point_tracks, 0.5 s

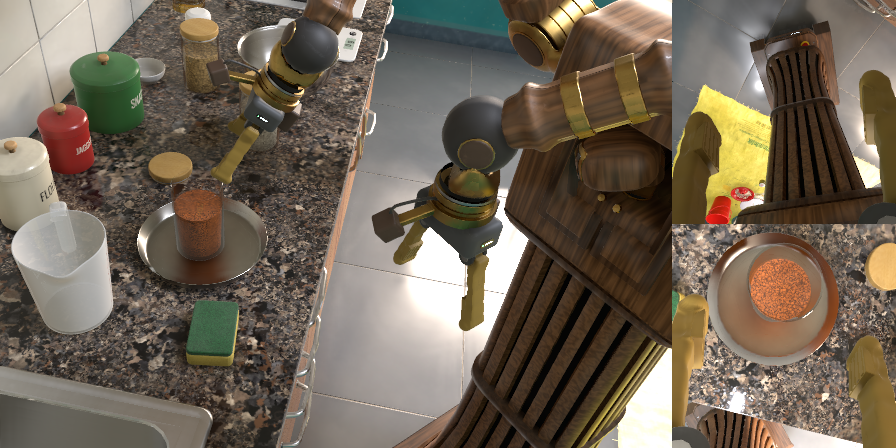R -154 -110 947, -58 57 59, 8 -67 73, 100. L 117 69 743, -9 73 68, -58 -59 56, 100. Camera 1699, 9 -73 -68
0: (272.9, 92.1, 0.876)
1: (221.6, 173.6, 0.903)
2: (238.2, 125.2, 0.991)
10: (459.3, 205.4, 0.662)
11: (403.3, 251.2, 0.777)
12: (472.8, 318.6, 0.709)

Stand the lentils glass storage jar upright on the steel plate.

0: (282.7, 74.2, 0.856)
1: (230.2, 158.2, 0.883)
2: (246.4, 110.3, 0.971)
10: (459.6, 205.1, 0.662)
11: (403.3, 250.9, 0.777)
12: (472.8, 318.4, 0.709)
